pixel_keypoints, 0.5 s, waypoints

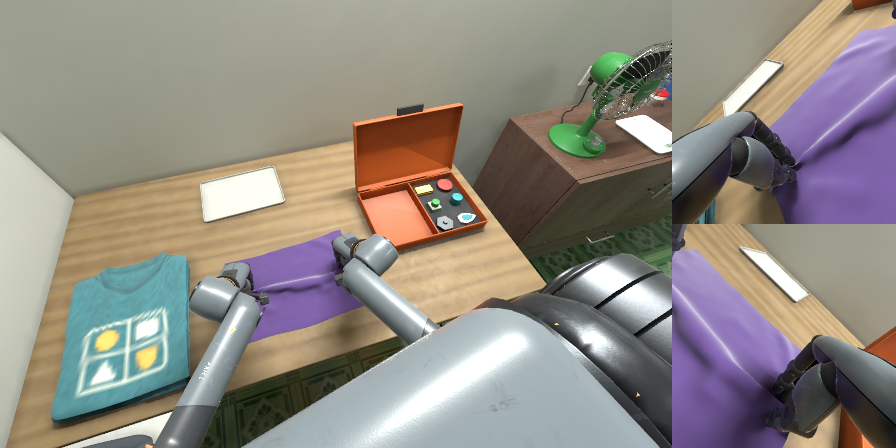R 20 109 833, -1 58 82, -48 -72 51, 18, tips 16 14 124, 24 50 125, 6 47 125, -13 47 121. L -233 174 785, 0 60 80, 14 79 -59, 0, tips 17 -38 125, 24 -54 126, 6 -52 125, -13 -48 121. Base. Camera 755, 0 -59 -81

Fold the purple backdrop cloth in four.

R507517497507556503504548492t502528496i500489496m500496498r500501501 L399559498410598497411587497t502478492i499510496m500507497r500500500 B500500500
